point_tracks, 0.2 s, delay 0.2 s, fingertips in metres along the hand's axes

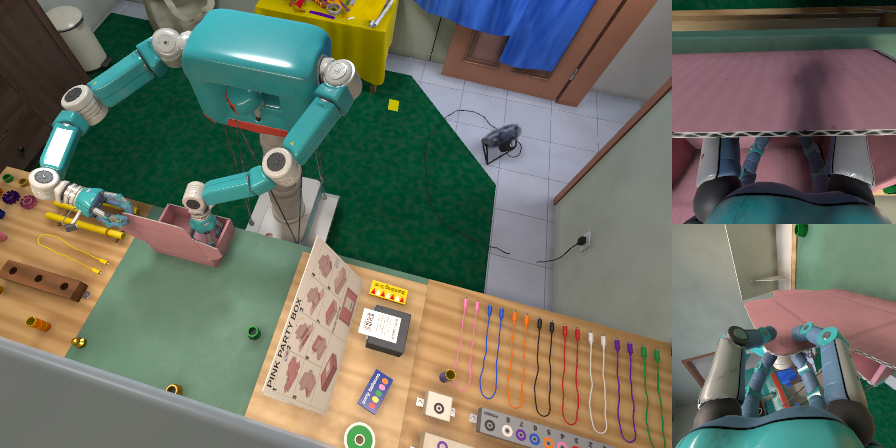R -596 -25 1111, 88 39 27, -10 -40 91, 27, tips 0 -20 123, 20 0 123, 0 20 123, -20 0 123. L -447 51 1363, -7 64 77, 87 -33 36, 51, tips 0 32 122, 32 0 122, 0 -33 123, -33 0 124. Base. Camera 1253, 1 -47 -88
0: (81.3, 197.2, 1.079)
1: (122.4, 217.6, 1.090)
2: (128.9, 211.3, 1.133)
3 thumb: (0.000, -0.020, 0.123)
4 index: (0.020, 0.000, 0.123)
5 middle: (0.000, 0.020, 0.123)
6 ring: (-0.020, 0.000, 0.123)
10: (200.6, 215.0, 1.271)
11: (217.2, 234.1, 1.376)
12: (196.8, 241.0, 1.350)
13 thumb: (0.000, 0.032, 0.122)
14 index: (0.032, 0.000, 0.122)
15 middle: (0.000, -0.033, 0.123)
16 ring: (-0.033, 0.000, 0.124)
base: (0.000, 0.000, 0.000)

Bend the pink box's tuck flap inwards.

0: (83.7, 198.5, 1.078)
1: (125.8, 218.0, 1.095)
2: (130.3, 213.5, 1.125)
3 thumb: (0.000, -0.012, 0.123)
4 index: (0.014, 0.000, 0.123)
5 middle: (0.000, 0.013, 0.123)
6 ring: (-0.013, 0.000, 0.123)
10: (202.2, 216.4, 1.283)
11: (218.7, 235.3, 1.388)
12: (197.3, 242.6, 1.360)
13 thumb: (0.000, 0.036, 0.125)
14 index: (0.037, 0.000, 0.125)
16 ring: (-0.033, 0.000, 0.123)
